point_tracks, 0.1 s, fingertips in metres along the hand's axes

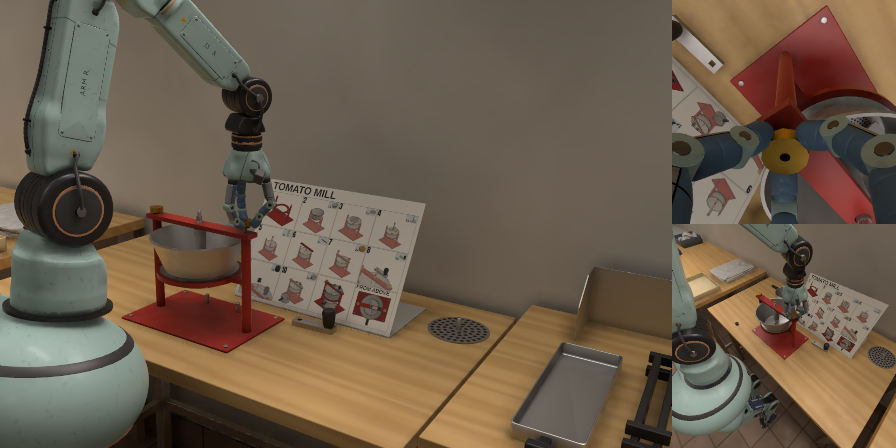R -179 -6 1345, -4 95 32, -99 -8 12, 20, tips 0 -16 146, 15 9 146, -19 11 146. Base. Camera 616, 3 -96 -27
0: (245.9, 161.8, 1.307)
1: (255.7, 220.8, 1.343)
2: (236.2, 219.2, 1.348)
3 thumb: (0.000, -0.016, 0.146)
4 index: (0.015, 0.009, 0.146)
5 middle: (-0.019, 0.011, 0.146)
base: (0.000, 0.000, 0.000)

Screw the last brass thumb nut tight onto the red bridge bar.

0: (245.9, 164.9, 1.308)
1: (255.2, 223.7, 1.344)
2: (236.7, 222.1, 1.349)
3 thumb: (-0.002, 0.011, 0.130)
4 index: (-0.018, -0.007, 0.120)
5 middle: (0.019, -0.010, 0.113)
